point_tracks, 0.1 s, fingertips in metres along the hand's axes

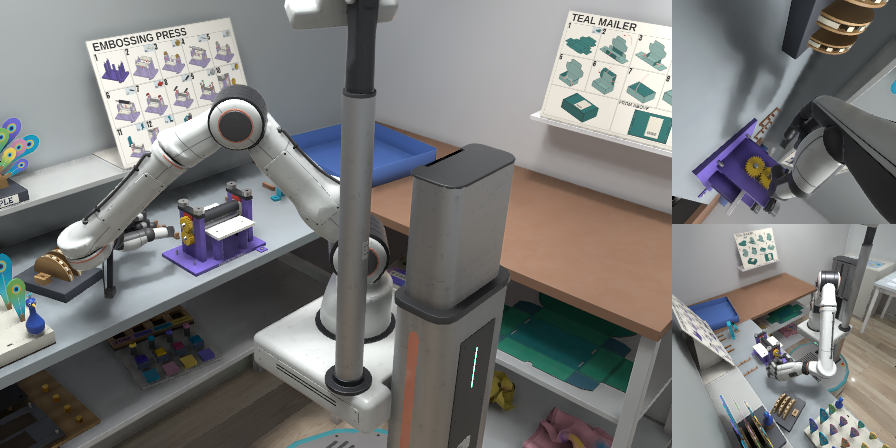R -412 10 1698, 70 -14 70, -71 -13 69, 36, tips 21 27 164, 22 107 166, 9 62 105, -14 57 94, -30 56 84. Base. Camera 889, 2 -89 -46
0: (114.3, 234.7, 1.614)
1: (167.4, 228.6, 1.679)
2: (154.6, 225.5, 1.717)
3 thumb: (0.021, 0.027, 0.164)
4 index: (0.022, 0.107, 0.166)
5 middle: (0.009, 0.062, 0.105)
6 ring: (-0.014, 0.057, 0.094)
7 little: (-0.030, 0.056, 0.084)
base: (0.000, 0.000, 0.000)

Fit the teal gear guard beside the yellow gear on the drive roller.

0: (103.8, 214.0, 1.612)
1: (157.3, 218.3, 1.679)
2: (144.9, 212.2, 1.717)
3 thumb: (0.019, 0.026, 0.167)
4 index: (0.022, 0.108, 0.169)
